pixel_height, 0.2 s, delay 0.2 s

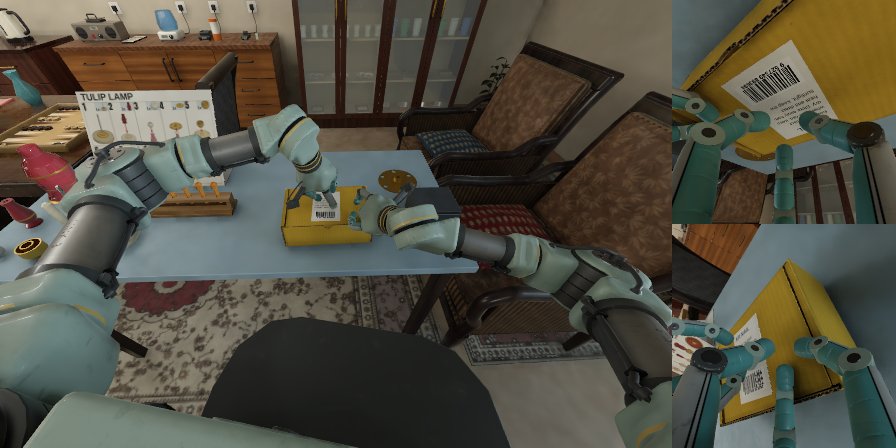R 58 446 471, -33 54 77, 23 84 -49, 22, tips 0 -19 146, 17 9 147, -16 10 147. L -25 429 504, 22 91 34, -97 20 9, 32, tips 0 25 147, 20 -11 147, -20 -11 147. Base. Head 9 47. Camera 543, 0 73 69, 100 1 0

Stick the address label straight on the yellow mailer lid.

R358215074497501501529t500500500i504531501m493518503 L322186105500500500499t500499500i500500500m500500500 B500500500 E500500
